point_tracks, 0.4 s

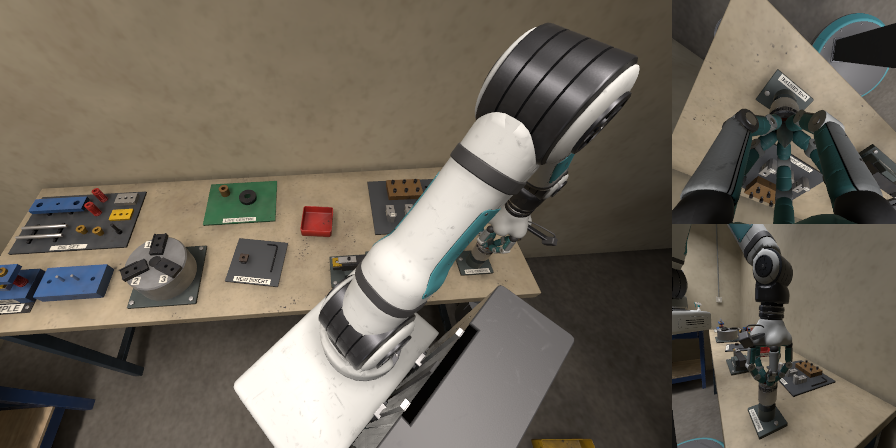R 423 47 833, 0 56 83, -98 -16 11, 20, tips 0 -19 147, 16 -5 146, 11 14 146, -10 14 146, -16 -5 146. Camera 843, 0 -57 -82
0: (510.3, 214.5, 0.733)
1: (497.0, 241.3, 0.831)
2: (481.9, 238.9, 0.835)
3: (0.000, -0.019, 0.147)
4: (0.016, -0.005, 0.146)
5: (0.011, 0.014, 0.146)
6: (-0.010, 0.014, 0.146)
7: (-0.016, -0.005, 0.146)

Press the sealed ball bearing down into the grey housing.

0: (505.0, 220.9, 0.753)
1: (492.8, 246.7, 0.850)
2: (477.3, 244.1, 0.854)
3: (0.000, -0.018, 0.146)
4: (0.018, -0.007, 0.147)
5: (0.011, 0.015, 0.147)
6: (-0.011, 0.016, 0.147)
7: (-0.019, -0.006, 0.147)
